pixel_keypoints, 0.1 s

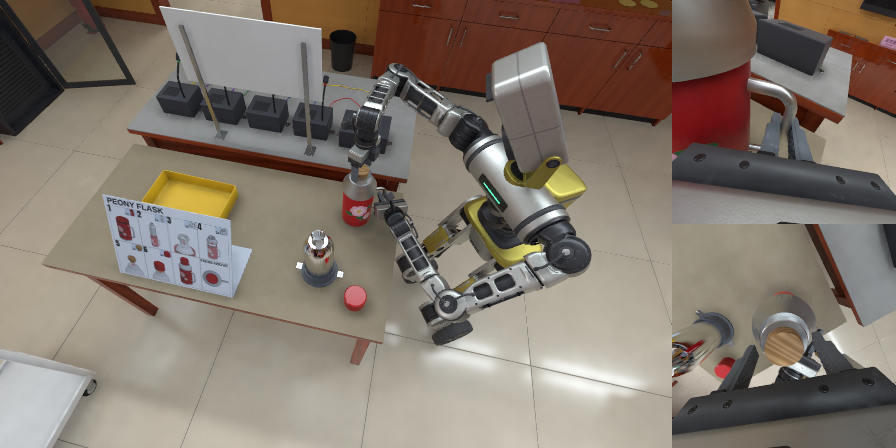R 84 -176 1072, -2 53 85, 57 -69 45, 75. L 175 -109 1229, -18 -60 78, 98 -14 12, 12. Base. Camera 1089, 2 -53 -85

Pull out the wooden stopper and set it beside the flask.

R528378500520426508529411492 L555483500547455499542456501 B500500500
